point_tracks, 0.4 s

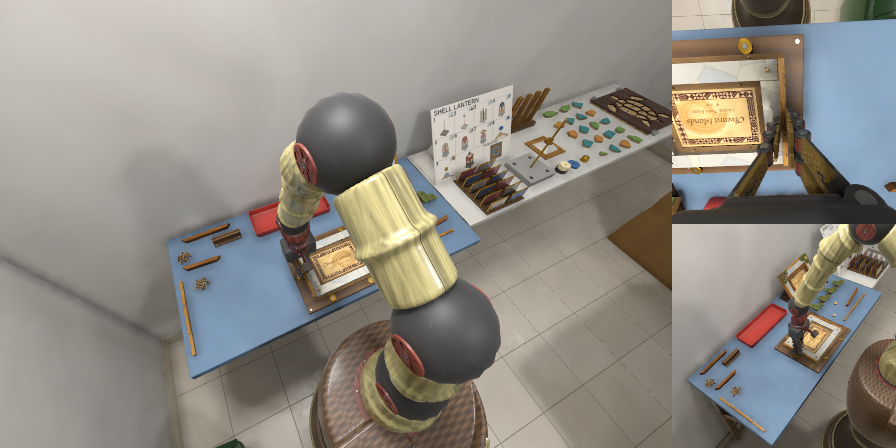R -107 148 934, 0 58 81, -90 35 -26, 8. Base. Camera 899, 0 -58 -81
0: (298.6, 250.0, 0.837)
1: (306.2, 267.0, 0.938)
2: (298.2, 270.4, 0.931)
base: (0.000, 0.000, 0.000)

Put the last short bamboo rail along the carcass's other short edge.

0: (298.5, 251.0, 0.842)
1: (305.0, 268.3, 0.942)
2: (299.3, 270.7, 0.937)
